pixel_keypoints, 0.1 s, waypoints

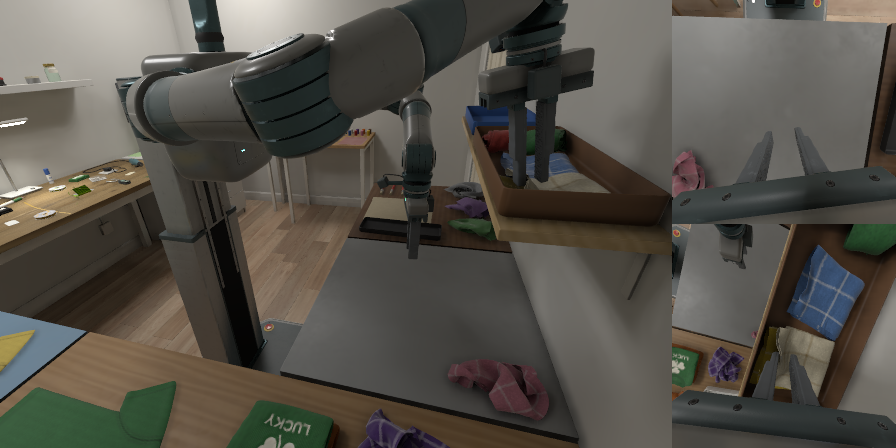R 306 -77 503, 24 87 43, 97 -17 -20, 20. L 212 72 890, 5 89 46, 10 -46 88, 40. Camera 1377, -5 -89 -46

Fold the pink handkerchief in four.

R696292489675417491703412494 L577479501
